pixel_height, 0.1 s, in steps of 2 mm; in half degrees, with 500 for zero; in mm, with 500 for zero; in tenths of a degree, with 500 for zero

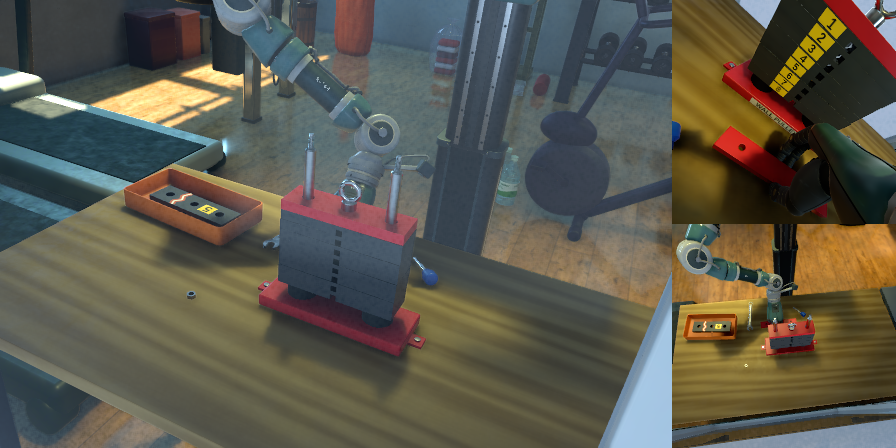R 66 579 893, -1 100 1, -43 0 -90, 26, tips 15 26 124, 24 67 126, 6 67 125, -10 40 58, -21 40 53. Base. Camera 1395, 4 49 87, 100 -7 0

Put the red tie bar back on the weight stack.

R348260408500500500485t503531488i498483495m499485494r500500499l500501498
